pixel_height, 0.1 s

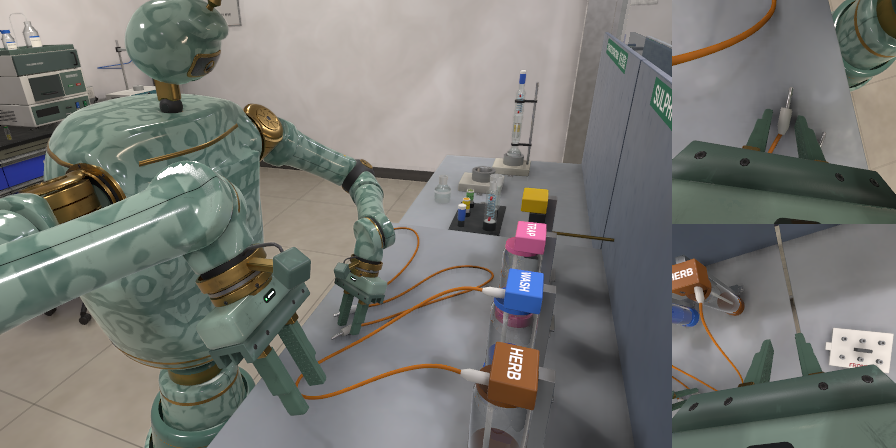R -50 347 361, 42 89 -17, -40 1 -92, 32. L -2 621 827, -29 93 -23, -61 0 79, 32. Base. Camera 643, -2 42 91, 100 5 0

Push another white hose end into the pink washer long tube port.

R303386296 L348326017500500500500 B500500500
